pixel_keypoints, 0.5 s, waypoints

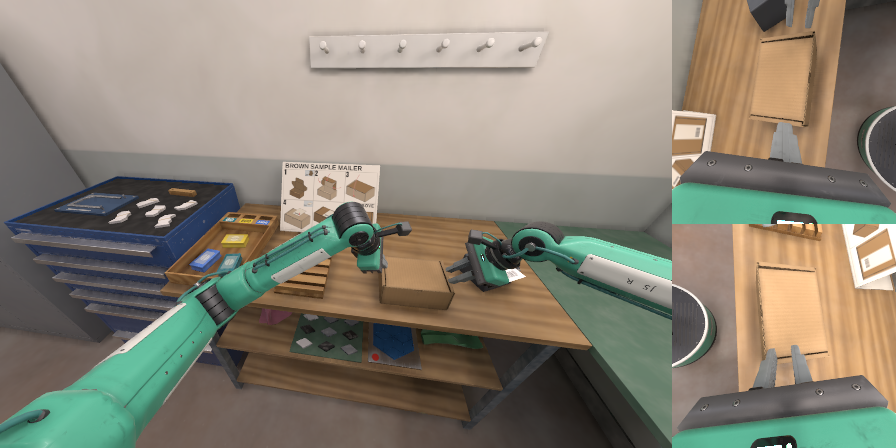R 319 139 612, -43 50 75, 7 -81 58, 22. L 128 108 611, 45 52 73, -15 85 -51, 0. Base. Camera 591, 0 -83 -56

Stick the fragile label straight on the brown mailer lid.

R753602449687608485683577451 L579491609575542574575535580 B500500500
